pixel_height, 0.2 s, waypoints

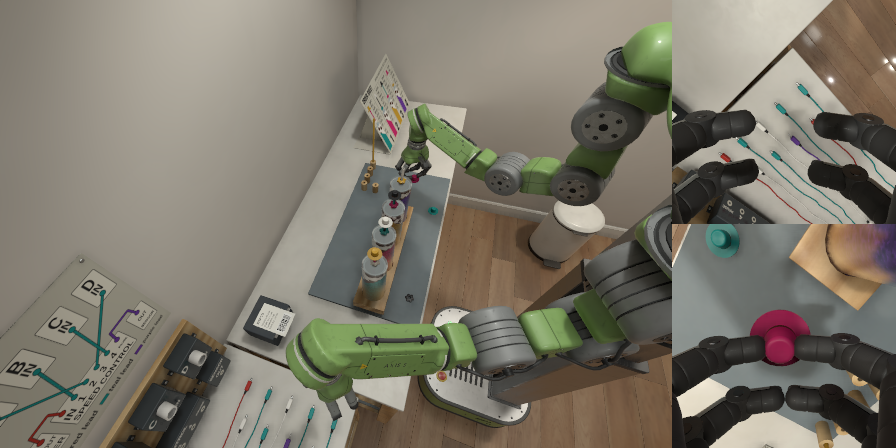R 219 865 837, 0 100 0, -96 0 -28, 15, tips 19 -17 130, 18 13 130, -18 8 128, -18 -8 128. L -64 717 108, 0 100 0, 42 0 -91, 35, tips 18 25 130, 18 -25 130, -18 -25 130, -18 25 130. Base. Camera 1022, -7 81 58, 100 8 0

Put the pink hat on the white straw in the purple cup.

R405167206500498500486t500503498i500495498m500500499r500500500 L333380305500501500501t500500500i500500500m500500500r500500500 B500500500
